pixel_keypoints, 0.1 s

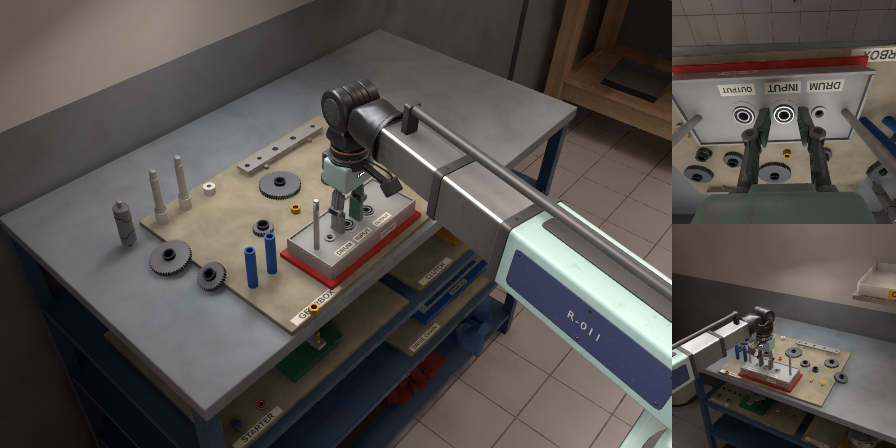R 20 -11 1157, -1 75 66, -66 49 -57, 35. Base. Camera 826, 1 -75 -66

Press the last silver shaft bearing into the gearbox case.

R512404497 B500500500
